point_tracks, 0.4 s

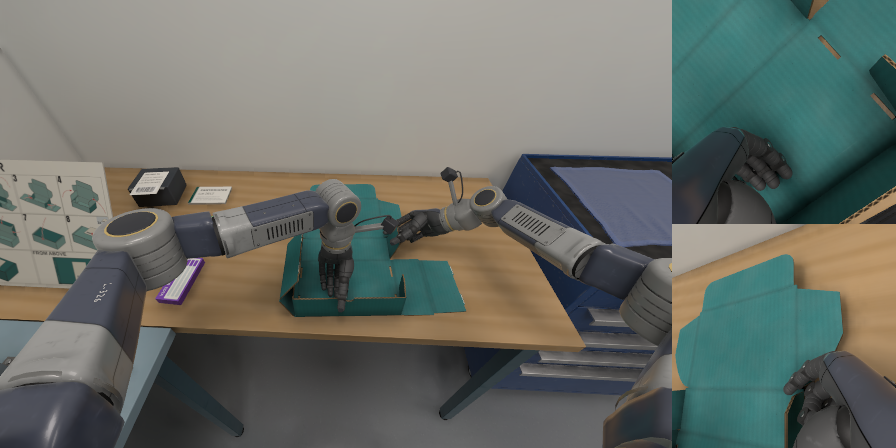R 142 30 718, -85 51 11, -2 -24 97, 48, tips 15 4 124, 16 90 125, 7 43 74, -10 40 67, -21 39 59. L 14 164 622, -2 100 5, -2 5 -100, 65, tips 13 5 125, 21 -76 125, 4 -74 123, -12 -80 122, -28 -82 109. Base. Camera 587, 0 -71 -70
0: (431.5, 210.6, 0.705)
1: (393.1, 238.6, 0.686)
2: (387.4, 231.2, 0.751)
3: (0.015, 0.004, 0.124)
4: (0.016, 0.090, 0.125)
5: (0.007, 0.043, 0.074)
6: (-0.010, 0.040, 0.067)
7: (-0.021, 0.039, 0.059)
10: (342.6, 242.8, 0.616)
11: (341.3, 302.7, 0.579)
12: (341.1, 290.8, 0.664)
13: (0.013, 0.005, 0.125)
14: (0.021, -0.076, 0.125)
15: (0.004, -0.074, 0.123)
16: (-0.012, -0.080, 0.122)
17: (-0.028, -0.082, 0.109)
base: (0.000, 0.000, 0.000)

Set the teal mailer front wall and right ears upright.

0: (437.3, 220.7, 0.690)
1: (394.4, 243.8, 0.672)
2: (388.7, 233.1, 0.735)
5: (0.006, 0.043, 0.074)
10: (342.1, 245.3, 0.622)
11: (340.8, 303.6, 0.591)
12: (340.7, 294.1, 0.661)
13: (0.015, -0.013, 0.127)
14: (0.021, -0.078, 0.126)
15: (0.004, -0.079, 0.124)
16: (-0.012, -0.081, 0.122)
